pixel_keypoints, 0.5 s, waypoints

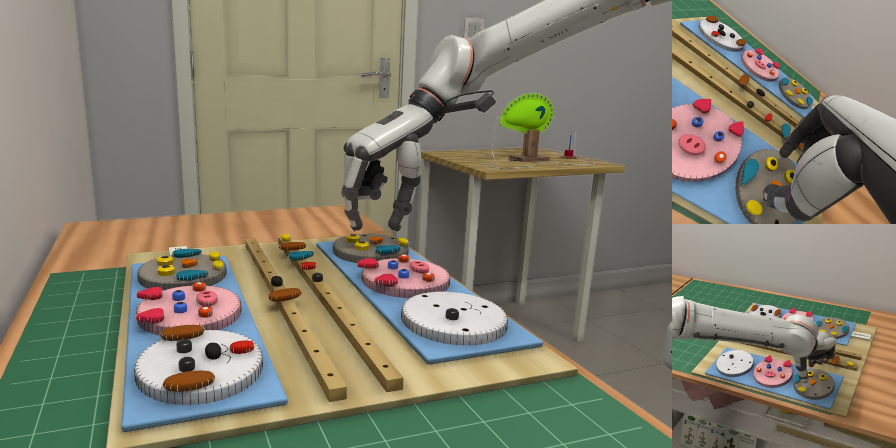R 67 -8 948, -8 97 24, -94 1 -34, 27, tips 21 32 177, 22 101 178, 9 61 105, -14 57 93, -31 56 83. Base. Camera 321, 1 -96 -26

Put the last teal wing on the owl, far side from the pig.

R467395465479505472450509460t500500500i500500500m500500500r500500500l500500501
